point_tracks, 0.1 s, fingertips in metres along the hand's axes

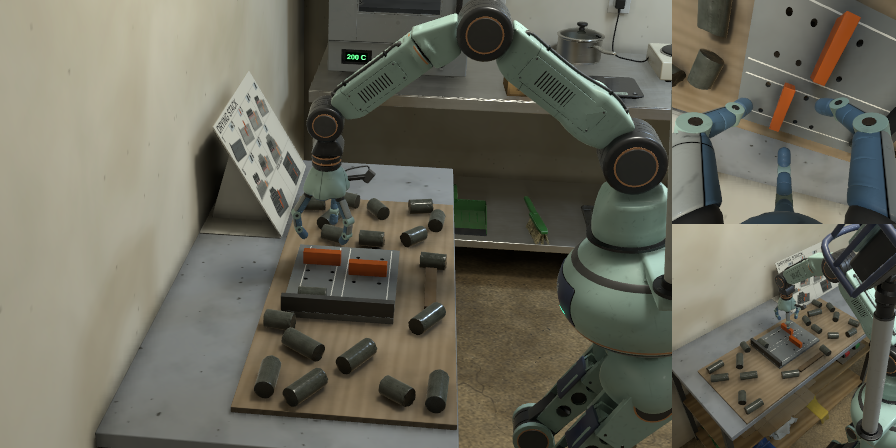R -19 12 1961, 0 87 50, -28 47 -83, 79, tips 0 -48 147, 41 24 146, -41 24 146. Base. Camera 993, 2 -90 -44
0: (325.7, 177.4, 1.901)
1: (332.7, 217.5, 2.002)
2: (318.9, 240.4, 1.919)
3 thumb: (0.000, -0.048, 0.147)
4 index: (0.041, 0.024, 0.146)
5 middle: (-0.041, 0.024, 0.146)
base: (0.000, 0.000, 0.000)

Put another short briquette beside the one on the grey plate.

0: (329.2, 168.3, 1.950)
1: (338.8, 205.5, 2.054)
2: (322.5, 229.2, 1.976)
3 thumb: (0.000, -0.047, 0.147)
5 middle: (-0.041, 0.024, 0.147)
